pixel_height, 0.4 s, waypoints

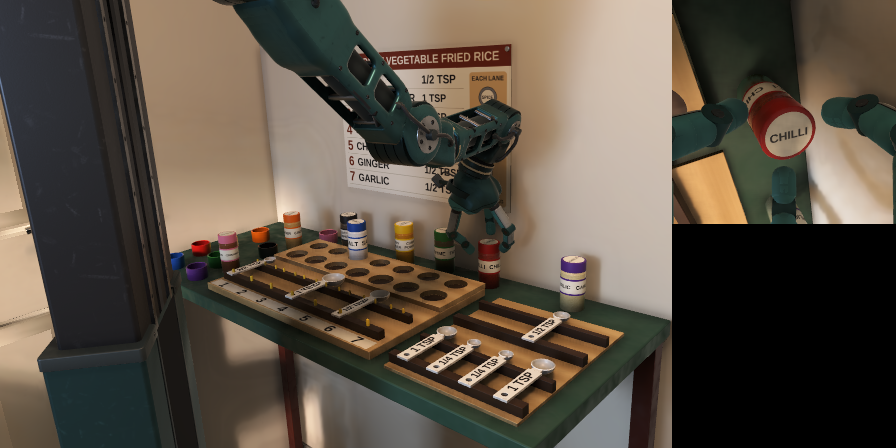R 267 382 1117, 27 93 25, 95 -29 6, 57, tips 0 -36 153, 32 19 152, -32 19 152. Base. Camera 479, -2 28 96, 100 7 0

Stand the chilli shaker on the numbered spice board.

R488248078500500500486t500508500i493497500m506497500 B500500500
